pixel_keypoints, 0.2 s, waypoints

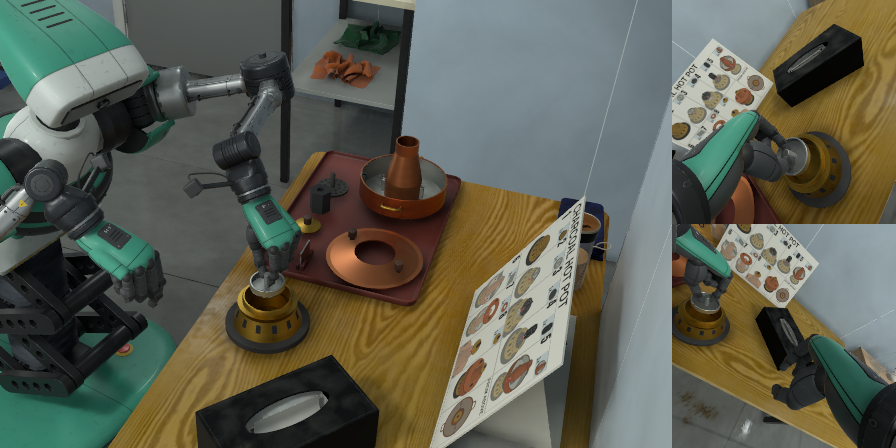R -293 109 1218, 1 82 57, 95 17 -26, 13, tips 15 27 124, 15 66 126, 6 44 74, -10 40 66, -22 39 60. L -116 89 1406, -4 82 57, -66 -45 61, 2, tips 15 -34 124, 16 -56 125, 6 -45 62, -10 -43 56, -22 -42 51. Base. Camera 1017, 5 -81 -59

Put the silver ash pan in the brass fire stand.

R292509500296604499314610500t500500500i500500500m500500500r501500500l500500500 L431505509430585507435592509t501490497i502511496m500500500r500500500l500500500 B500500500
